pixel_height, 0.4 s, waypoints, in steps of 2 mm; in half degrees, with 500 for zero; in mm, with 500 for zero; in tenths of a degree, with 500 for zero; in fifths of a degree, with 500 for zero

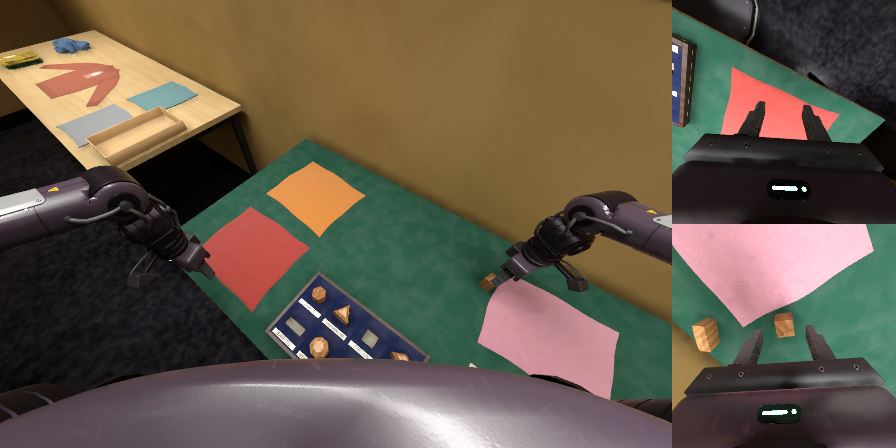R 467 617 261, 0 100 0, -88 0 -47, 61. L -348 562 253, 0 100 0, -95 0 30, 53. Base. Head 0 54. Camera 1505, 0 82 58, 100 0 0

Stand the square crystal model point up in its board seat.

R491280415500494500494 L198270471 B500500500 E499500
